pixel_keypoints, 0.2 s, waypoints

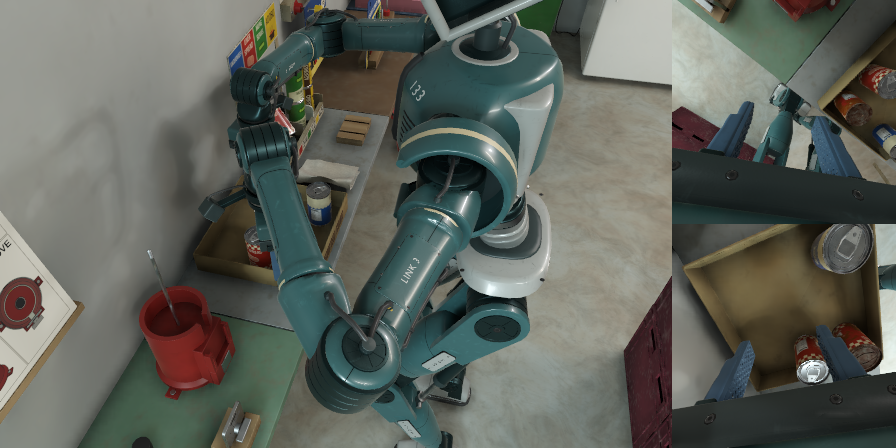R -146 -98 1136, 2 70 71, 93 26 -28, 66. L -90 49 867, 2 70 71, -17 -70 70, 61. Base. Camera 1692, -3 -70 -71

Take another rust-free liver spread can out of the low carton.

R416388471407449477441471468 L434461500439518500444575500 B500500500
